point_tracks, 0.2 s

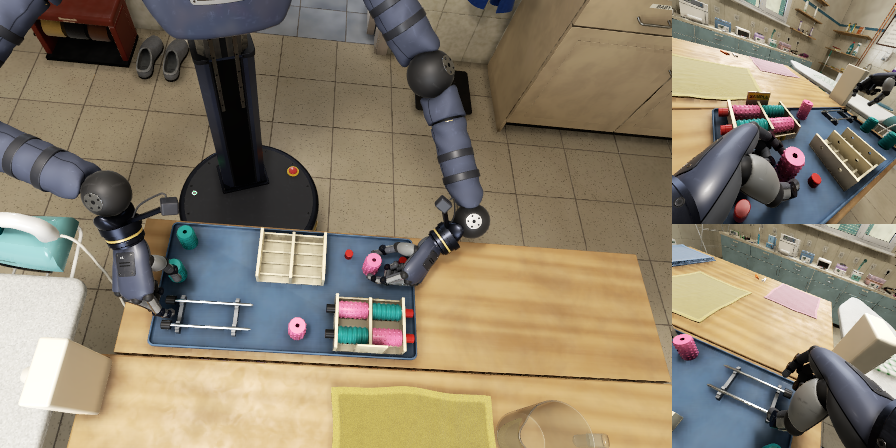R -302 129 828, 25 44 86, -4 90 -44, 32, tips 15 14 124, 15 79 125, 6 44 74, -10 40 66, -21 39 60. L 84 88 971, -85 6 52, 21 -87 45, 23, tips 15 -21 124, 15 -74 125, 6 -44 74, -10 -40 66, -22 -39 60. Camera 937, 10 -44 -89
0: (129.0, 270.7, 0.725)
1: (174.1, 279.7, 0.840)
2: (168.5, 307.0, 0.817)
3: (0.015, 0.014, 0.124)
4: (0.015, 0.079, 0.125)
5: (0.006, 0.044, 0.074)
6: (-0.010, 0.040, 0.066)
7: (-0.021, 0.039, 0.060)
10: (427.2, 263.1, 0.908)
11: (375.7, 254.7, 0.980)
12: (372.2, 273.0, 0.961)
13: (0.015, -0.021, 0.124)
14: (0.015, -0.074, 0.125)
15: (0.006, -0.044, 0.074)
16: (-0.010, -0.040, 0.066)
17: (-0.022, -0.039, 0.060)

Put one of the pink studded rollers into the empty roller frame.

0: (128.9, 270.8, 0.725)
1: (174.0, 279.7, 0.840)
2: (168.4, 307.2, 0.817)
10: (427.4, 263.1, 0.908)
11: (375.7, 255.5, 0.979)
12: (372.5, 272.0, 0.962)
13: (0.015, -0.024, 0.124)
14: (0.015, -0.071, 0.125)
17: (-0.021, -0.039, 0.060)
